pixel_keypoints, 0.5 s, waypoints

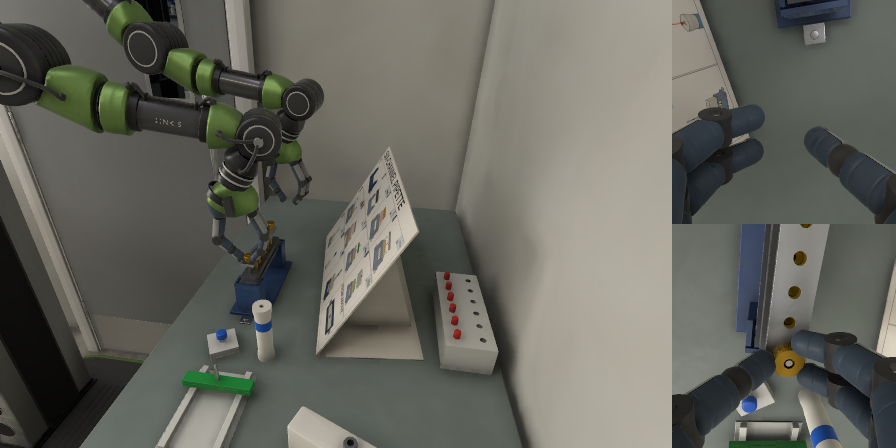R -173 56 731, 10 87 48, 99 -13 2, 11, tips 0 -14 145, 12 13 146, -12 15 146. L -112 -68 920, 10 90 43, -92 -8 38, 24, tips 0 21 145, 12 -20 147, -12 -19 146. Base. Camera 533, 2 -88 -47

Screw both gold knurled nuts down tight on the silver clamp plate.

R404451523411537516412543492t500506498i500496498m500495498 L445390470446464466456455509t500499500i500500500m500501500 B500499500
